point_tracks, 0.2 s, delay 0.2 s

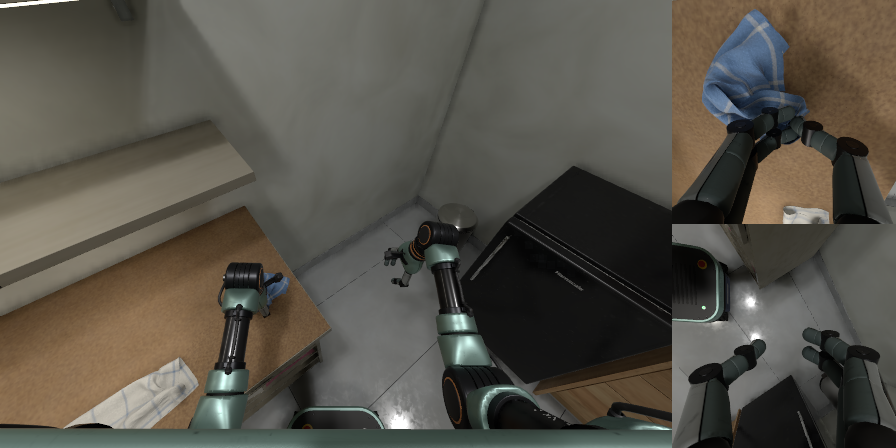R 178 147 792, -27 50 82, -12 -86 49, 40, tips 0 -29 145, 12 28 146, -12 28 146. L -227 236 767, -11 49 86, 54 76 -37, 0, tips 0 16 143, 12 4 145, -12 9 141. Base. Head 0 50. Camera 1593, 0 -64 -77
0: (411.6, 254.8, 0.693)
1: (394.1, 279.5, 0.777)
2: (389.6, 261.2, 0.806)
3: (0.000, -0.029, 0.145)
4: (0.012, 0.028, 0.146)
5: (-0.012, 0.028, 0.146)
10: (253.0, 290.5, 0.663)
11: (261.3, 303.8, 0.763)
12: (258.4, 298.0, 0.770)
13: (0.000, 0.016, 0.143)
14: (0.012, 0.004, 0.145)
15: (-0.012, 0.009, 0.141)
base: (0.000, 0.000, 0.000)
head: (0.002, 0.871)

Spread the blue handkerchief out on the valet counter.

0: (411.5, 254.9, 0.693)
1: (394.0, 279.7, 0.776)
2: (389.5, 261.2, 0.806)
3: (0.000, -0.030, 0.146)
4: (0.012, 0.029, 0.147)
10: (242.3, 300.2, 0.645)
11: (253.4, 306.1, 0.754)
12: (252.1, 299.4, 0.760)
13: (0.000, -0.003, 0.134)
14: (0.012, 0.019, 0.136)
15: (-0.012, 0.017, 0.136)
